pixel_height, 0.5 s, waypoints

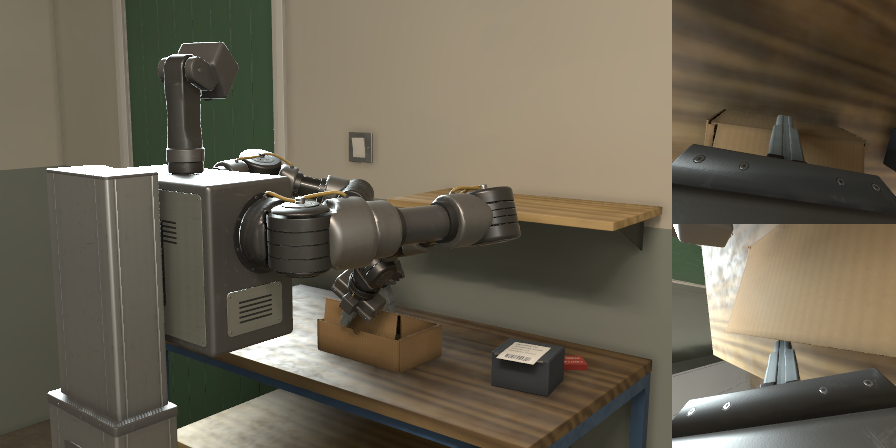R 20 502 1699, -28 74 61, 73 58 -37, 0. L 128 516 1833, 29 96 6, 73 -17 -66, 0. Base. Camera 598, 0 17 99, 100 1 0

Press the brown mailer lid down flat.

R367320115501501500500 L373294134480515464501 B500500500
